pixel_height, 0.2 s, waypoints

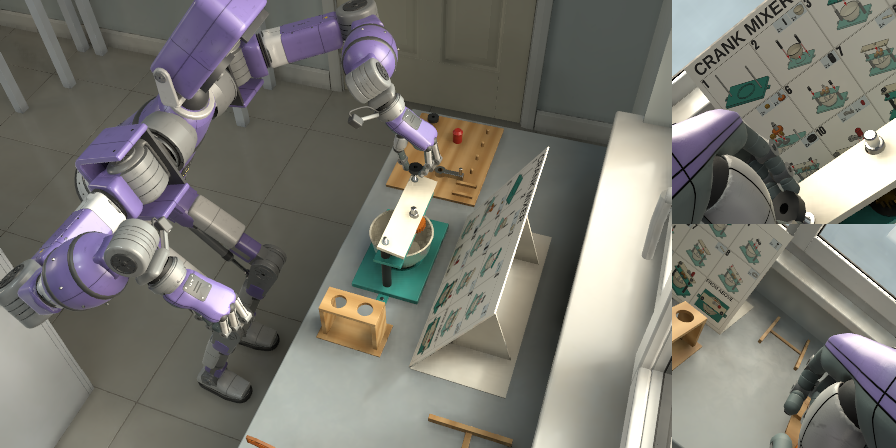R -278 1035 701, 0 100 0, 95 0 -30, 9, tips 18 29 106, 18 64 108, 7 43 74, -10 40 65. L 78 1096 1116, -1 100 2, -92 -1 38, 20, tips 15 -28 124, 24 -62 125, 7 -64 125, -10 -43 56. Base. Camera 1287, -6 75 66, 100 8 0

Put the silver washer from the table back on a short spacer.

R222324252500500500499t500499500i500500500m500500500r500500499 L413168188501500500485t501482495i498509497m499510496r500500500 B500500500
